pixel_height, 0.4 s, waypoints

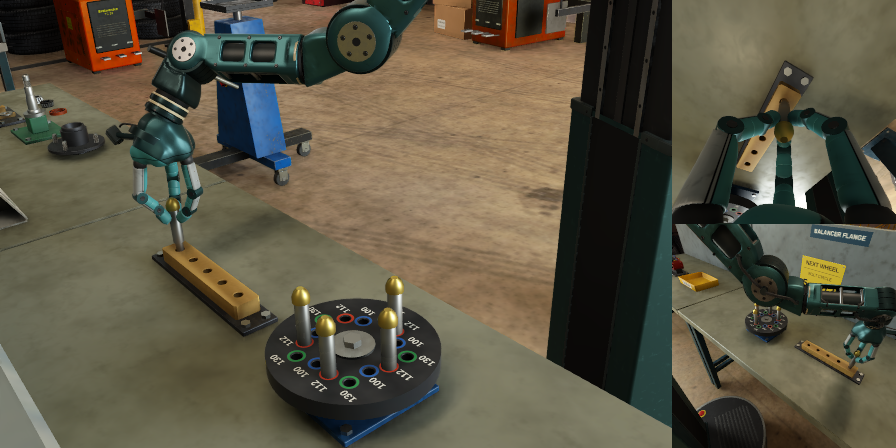R -279 450 989, 0 100 0, 81 0 59, 11, tips 0 -14 152, 12 7 152, -11 7 152. Base. Camera 547, -2 44 90, 100 5 0

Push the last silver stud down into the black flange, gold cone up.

R183182158500495500511t500528482i467480472m532481473 B500500500
